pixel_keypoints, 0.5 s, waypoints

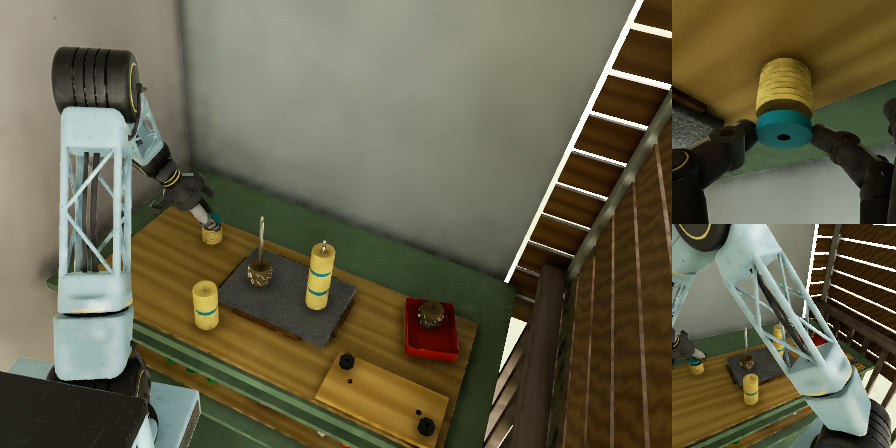R -362 -19 1478, 37 54 75, -43 -61 66, 44, tips 0 -35 175, 30 96 176, 0 32 178, -30 95 176. Camera 1062, 12 -76 -64

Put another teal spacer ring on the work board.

R350456503376500507372484500t500507498i500500500m500489497r500500500
